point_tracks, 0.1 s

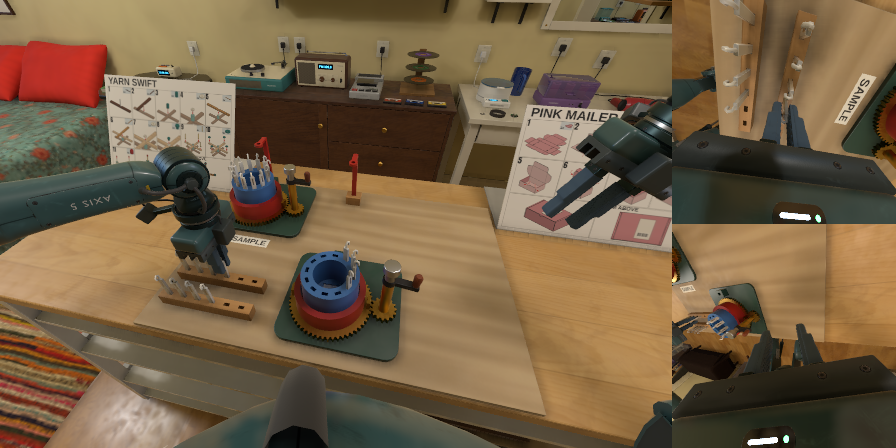R 330 -15 406, -39 66 64, 91 38 15, 34. L -225 79 553, 0 74 67, 21 -66 72, 9. Base. Head -6 43. Camera 510, 0 -73 -68
0: (657.9, 141.5, 0.329)
1: (549.7, 205.0, 0.402)
2: (579.2, 219.6, 0.410)
10: (200.4, 217.0, 0.472)
11: (223.9, 257.5, 0.563)
12: (216.4, 268.9, 0.542)
base: (0.000, 0.000, 0.000)
head: (-0.099, 0.749)

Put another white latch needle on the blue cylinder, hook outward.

0: (658.3, 141.4, 0.329)
1: (550.0, 205.0, 0.401)
2: (579.6, 219.6, 0.409)
10: (199.7, 215.1, 0.469)
11: (222.2, 257.9, 0.557)
12: (217.0, 265.8, 0.543)
head: (-0.097, 0.750)
